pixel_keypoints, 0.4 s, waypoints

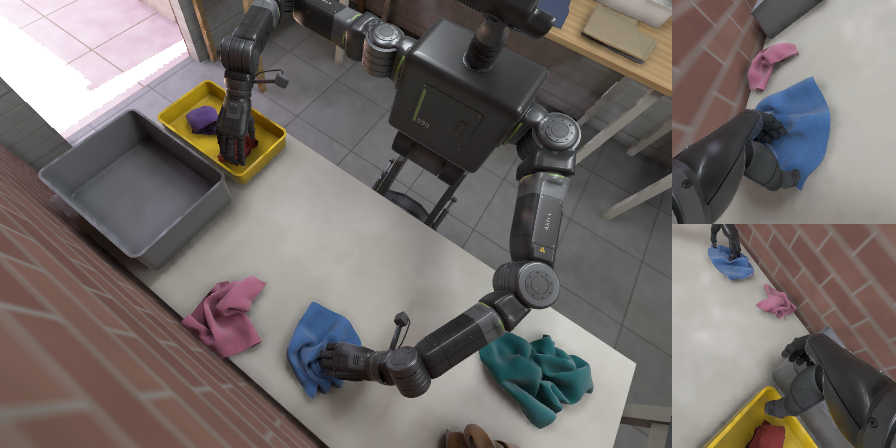R -238 -202 861, -7 43 90, -23 87 -43, 75, tips 15 1 125, 21 91 126, 4 91 125, -12 92 122, -27 91 108. L 24 331 815, -9 42 90, 97 23 -1, 61, tips 15 -12 124, 21 -88 125, 4 -88 125, -12 -87 121, -27 -89 109. Base. Camera 892, 7 -42 -90

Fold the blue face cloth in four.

R401337500417365502403409498t500500500i500500500m500500500r500501499l499502499 L512690506513696505500692505t501474496i500520498m500515499r500511500l500510500 B500500500
